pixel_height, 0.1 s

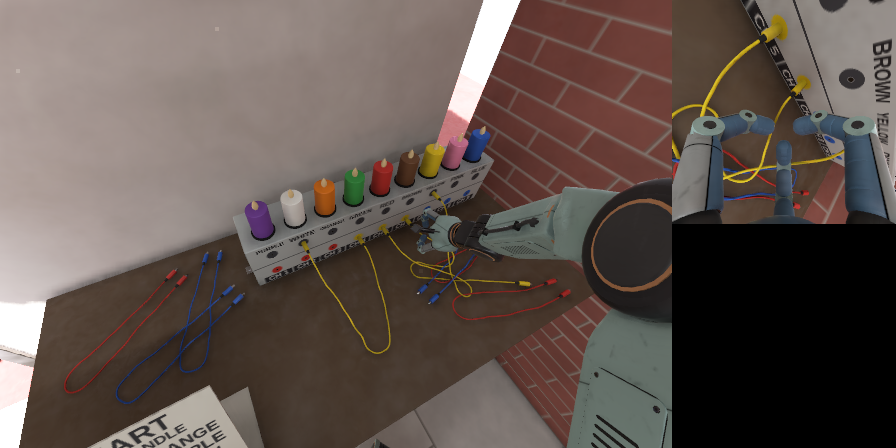R 261 624 478, -17 75 64, 62 -43 66, 24, tips 0 -20 132, 17 10 133, -17 10 133. Base. Head 30 51. Camera 714, 0 78 63, 100 0 0

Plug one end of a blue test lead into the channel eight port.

R430234096495492475500t500500500i500501500m500500500 B500500500
